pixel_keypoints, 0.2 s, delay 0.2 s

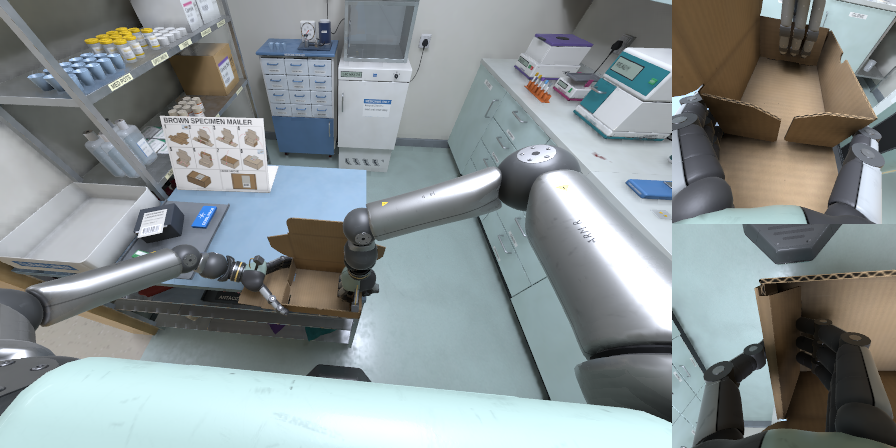R 65 209 682, 5 63 78, -100 -4 9, 22, tips 0 -19 142, 23 22 145, 0 21 145, -23 21 145. L -140 188 702, 92 30 26, -5 75 -66, 126, tips 0 87 138, 23 -83 141, 0 -82 142, -23 -82 142. Base. Head 5 52. Camera 1545, 0 -62 -79

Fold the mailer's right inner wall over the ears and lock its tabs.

R522576507525602506518602504t500518493i500486497m500485497r500486497 L416574500450622500459558500t500497501i500502501m500503501r500500500 B500500500 E499500
